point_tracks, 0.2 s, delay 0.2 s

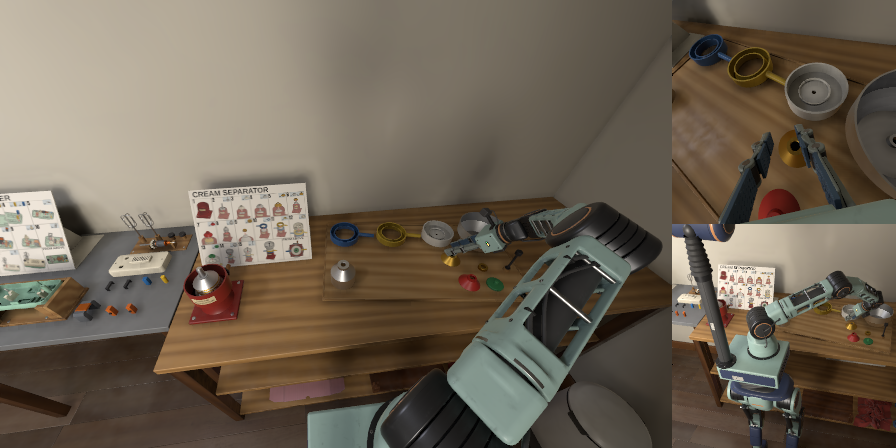R 443 90 912, -43 33 84, 71 -46 53, 40. Base. Camera 760, 0 -74 -67
0: (482.9, 238.3, 0.810)
1: (449.2, 251.1, 0.896)
2: (456.4, 243.0, 0.928)
base: (0.000, 0.000, 0.000)

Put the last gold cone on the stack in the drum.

0: (484.2, 239.9, 0.817)
1: (450.8, 252.2, 0.904)
2: (458.1, 244.0, 0.935)
